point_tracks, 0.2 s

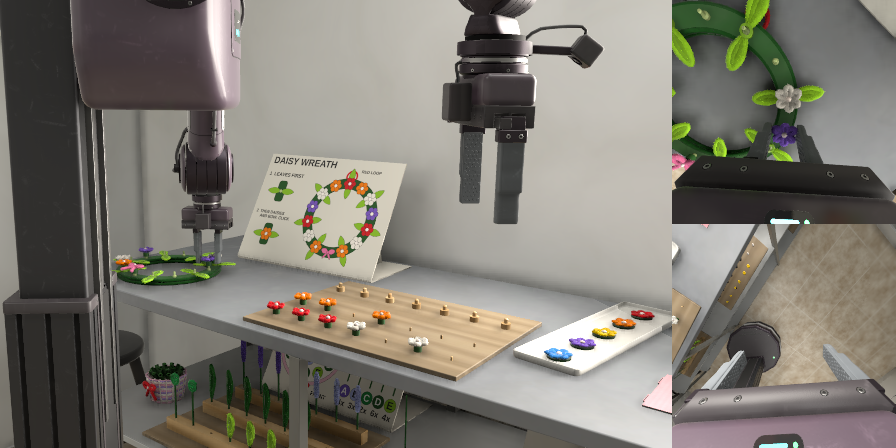R 148 -23 694, -1 98 18, 9 19 -98, 110. L -301 80 1668, -1 98 18, 99 3 -10, 34. Base. Camera 434, 1 -98 -18
0: (492.0, 74.8, 0.672)
1: (467.7, 190.3, 0.758)
2: (506.9, 210.6, 0.630)
10: (206.2, 206.7, 1.646)
11: (218.6, 257.3, 1.665)
12: (196.3, 256.5, 1.670)
base: (0.000, 0.000, 0.000)

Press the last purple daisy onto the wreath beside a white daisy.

0: (492.0, 74.9, 0.672)
1: (467.8, 190.4, 0.757)
2: (507.1, 210.7, 0.630)
10: (206.1, 208.1, 1.646)
11: (217.4, 258.5, 1.666)
12: (197.4, 257.9, 1.671)
